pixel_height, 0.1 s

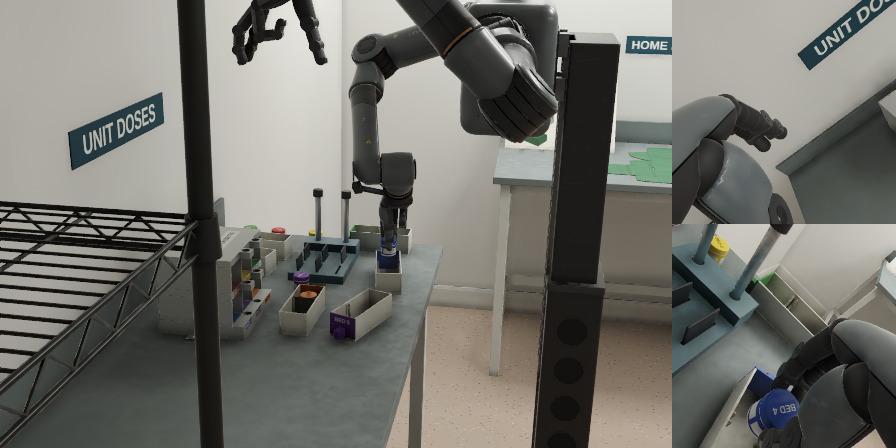R 122 678 1929, 0 100 -1, 5 1 100, 29, tips 16 22 123, 25 68 125, 6 67 124, -14 43 56. L -82 183 1368, 0 100 0, 98 0 -21, 96, tips 17 13 122, 29 -106 123, 6 -107 125, -13 -40 67. Base. Camera 771, 0 31 95, 100 0 0

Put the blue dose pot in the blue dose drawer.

R388242088500500500486t501511498i499493499m500497499r500500500 L281054589t500500500r500500500
